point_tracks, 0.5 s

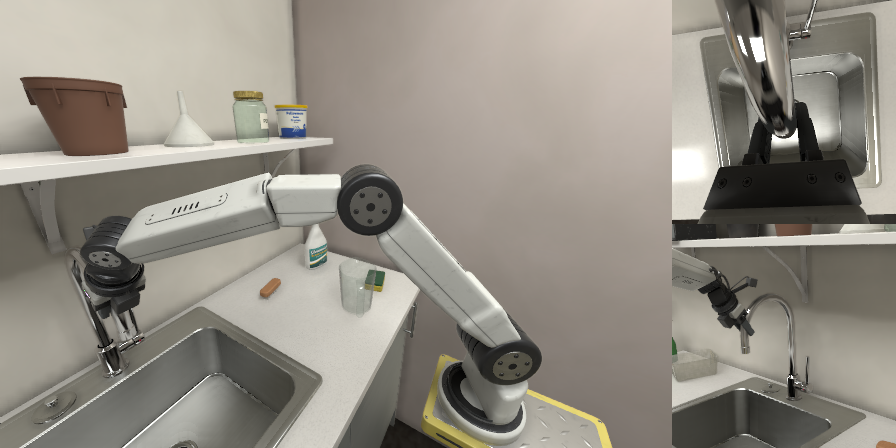R -394 146 463, -50 64 58, 53 -31 79, 23. Camera 575, 0 -93 -37
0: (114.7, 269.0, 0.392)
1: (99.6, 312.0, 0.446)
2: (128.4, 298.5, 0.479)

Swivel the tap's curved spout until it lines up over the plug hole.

0: (116.1, 267.2, 0.388)
1: (82.7, 318.7, 0.423)
2: (142.5, 290.8, 0.493)
